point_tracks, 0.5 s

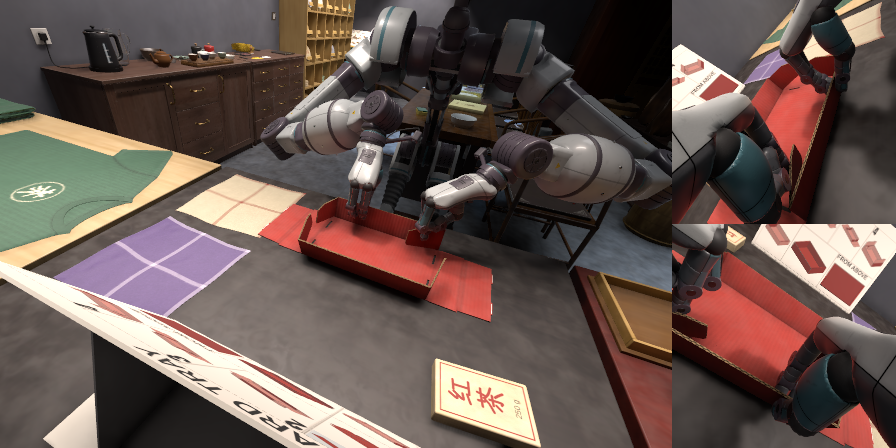R 65 -31 786, -10 82 57, -41 49 -77, 0, tips 21 44 152, 29 62 153, 6 62 154. L 213 26 713, -22 83 52, 94 3 35, 0, tips 30 -54 100, 26 -60 154, 8 -54 93. Base. Camera 1271, 10 -82 -56
0: (367.4, 168.2, 0.718)
1: (361.5, 209.3, 0.793)
2: (358.8, 212.8, 0.778)
3: (0.021, 0.044, 0.152)
4: (0.029, 0.062, 0.153)
5: (0.006, 0.062, 0.154)
10: (447.5, 188.7, 0.650)
11: (429.8, 234.1, 0.716)
12: (422.7, 233.9, 0.709)
13: (0.030, -0.054, 0.100)
14: (0.026, -0.060, 0.154)
15: (0.008, -0.054, 0.093)
base: (0.000, 0.000, 0.000)

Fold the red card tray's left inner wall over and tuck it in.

0: (367.2, 169.8, 0.719)
1: (361.3, 210.5, 0.795)
2: (358.6, 214.1, 0.780)
3: (0.022, 0.062, 0.146)
4: (0.029, 0.052, 0.149)
5: (0.006, 0.054, 0.149)
10: (465.9, 196.8, 0.624)
11: (445.7, 243.2, 0.690)
12: (438.5, 243.1, 0.683)
13: (0.030, -0.055, 0.100)
14: (0.026, -0.061, 0.154)
